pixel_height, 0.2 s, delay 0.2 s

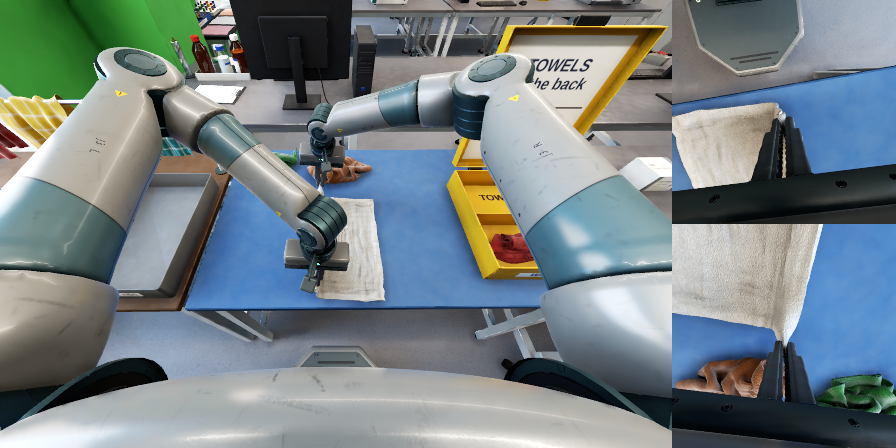R -55 558 577, -10 97 21, -99 -10 0, 4. L -55 558 217, -11 99 0, -99 -11 0, 5. Base. Head 0 54. Camera 654, 0 82 58, 100 0 0

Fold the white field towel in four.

R339179108496498516498 L340278108500500515498 B500500500
